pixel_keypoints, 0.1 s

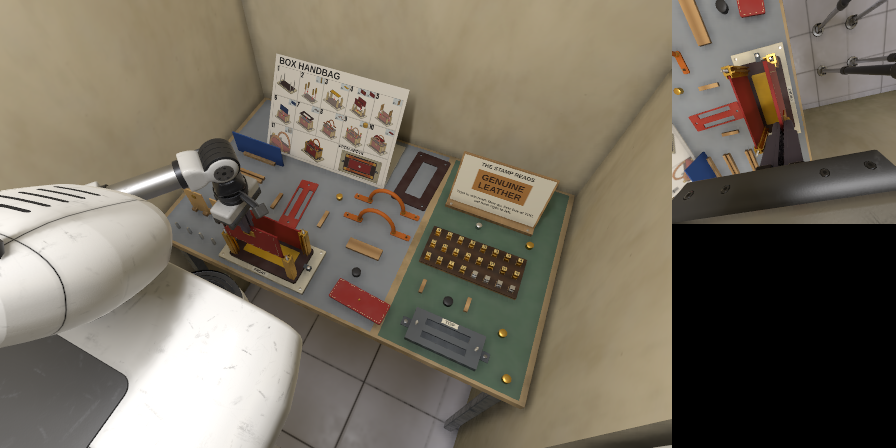R -206 4 955, 5 55 84, -45 76 -47, 3. Base. Camera 1007, -4 -54 -84

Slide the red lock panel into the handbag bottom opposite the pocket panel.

R398456502413498500409506503 B500500500
